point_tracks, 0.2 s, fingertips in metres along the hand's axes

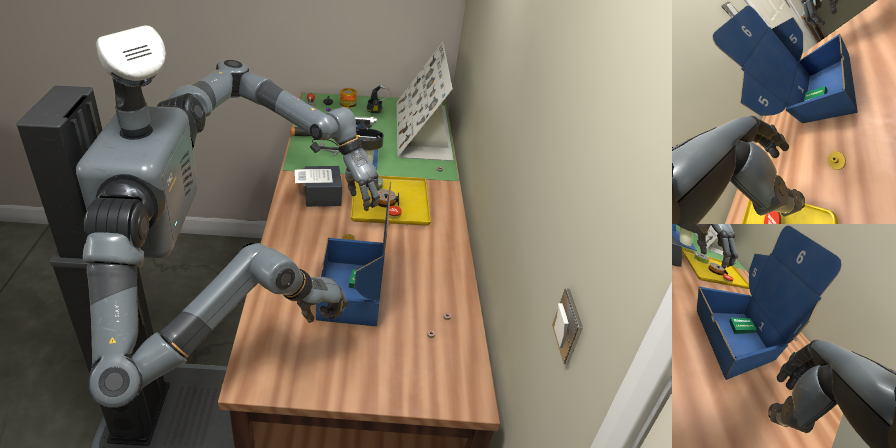R -34 198 1345, -3 74 67, 91 -25 32, 31, tips 17 23 124, 26 71 125, 6 70 125, -13 40 66. L 72 -73 1713, 10 76 65, -55 -50 67, 60, tips 17 -9 124, 27 -85 125, 6 -85 125, -13 -40 67. Base. Camera 1893, 3 -80 -61
0: (320.3, 275.4, 1.264)
1: (309.2, 315.9, 1.337)
2: (330.4, 309.0, 1.353)
3 thumb: (0.017, 0.023, 0.124)
4 index: (0.026, 0.071, 0.125)
5 middle: (0.006, 0.070, 0.125)
6 ring: (-0.013, 0.040, 0.066)
10: (357.1, 162.2, 1.635)
11: (352.4, 190.5, 1.739)
12: (368.6, 203.9, 1.686)
13 thumb: (0.017, -0.009, 0.124)
14 index: (0.027, -0.085, 0.125)
15 middle: (0.006, -0.085, 0.125)
16 ring: (-0.013, -0.040, 0.067)
base: (0.000, 0.000, 0.000)

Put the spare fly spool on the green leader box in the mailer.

0: (320.4, 275.5, 1.264)
1: (309.2, 316.0, 1.337)
2: (330.5, 309.0, 1.353)
3 thumb: (0.017, 0.022, 0.124)
4 index: (0.026, 0.070, 0.125)
10: (360.7, 157.2, 1.672)
11: (353.6, 185.3, 1.776)
12: (372.7, 197.0, 1.728)
14 index: (0.027, -0.084, 0.125)
16 ring: (-0.013, -0.040, 0.066)
